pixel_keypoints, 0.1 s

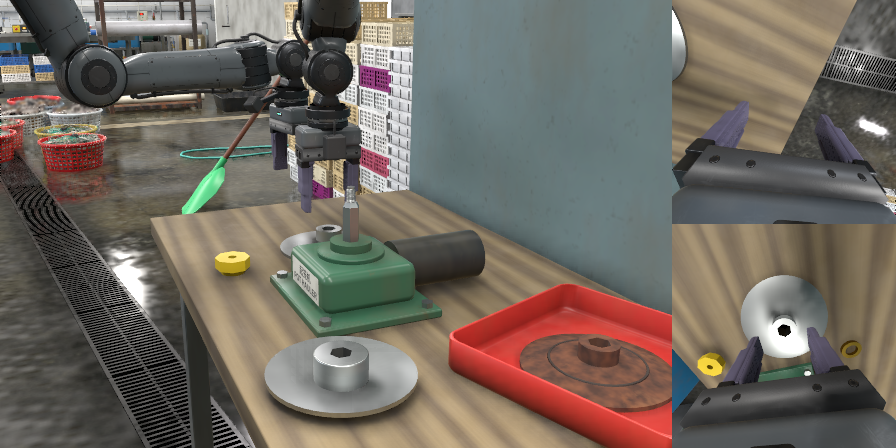R -12 -36 1122, 0 95 30, 95 -9 29, 63. L -84 -108 1351, 0 95 30, -52 -25 81, 94. Camera 380, 0 -95 -30

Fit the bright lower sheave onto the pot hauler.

R491363502 L455323500
